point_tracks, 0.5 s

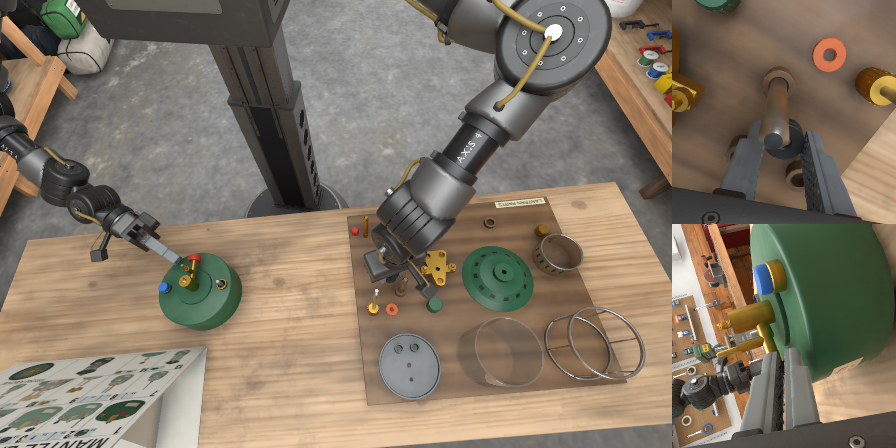R -355 74 710, 82 57 1, -20 28 94, 4. L 117 109 702, 7 45 89, -94 34 -10, 28. Base. Camera 735, -6 -45 -89
0: (127.4, 225.9, 0.709)
1: (171.4, 255.9, 0.698)
2: (174.3, 257.9, 0.721)
10: (394.5, 253.3, 0.595)
11: (378.9, 277.5, 0.700)
12: (399.3, 269.6, 0.705)
base: (0.000, 0.000, 0.000)

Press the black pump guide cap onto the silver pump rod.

0: (130.4, 227.8, 0.717)
1: (173.6, 257.3, 0.704)
2: (176.9, 259.5, 0.729)
10: (339.7, 247.4, 0.556)
11: (338.7, 272.1, 0.661)
12: (347.0, 267.1, 0.665)
